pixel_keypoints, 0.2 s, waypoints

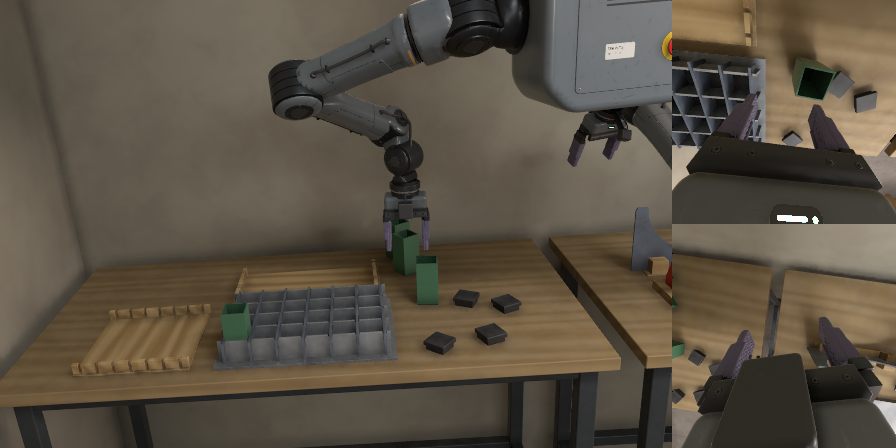R 640 -170 1641, -4 71 71, 95 -20 25, 94. L 166 47 1526, 7 94 34, 99 -3 -13, 74. Base. Camera 742, -8 -94 -34

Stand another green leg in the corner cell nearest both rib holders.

R768339500732403500771392500 L582452509603523509563525508 B500501500
